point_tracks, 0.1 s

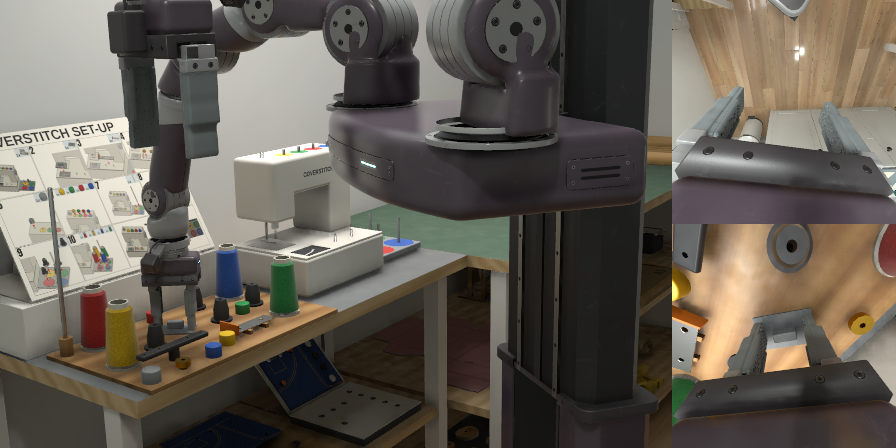R -280 172 1572, 3 97 23, -100 3 -1, 46. L -149 -77 818, 3 97 22, 63 15 -76, 94. Base. Camera 537, -3 -97 -23
0: (169.6, 255.3, 1.545)
1: (193.4, 321.1, 1.572)
2: (155.3, 322.3, 1.572)
10: (161.0, 1.8, 0.791)
11: (203.8, 143.2, 0.775)
12: (141.6, 133.0, 0.861)
base: (0.000, 0.000, 0.000)

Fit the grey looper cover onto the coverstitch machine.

0: (169.1, 254.9, 1.544)
1: (181.5, 321.1, 1.572)
2: (166.3, 321.6, 1.572)
10: (160.9, 1.8, 0.791)
11: (203.7, 143.2, 0.775)
12: (141.5, 133.0, 0.862)
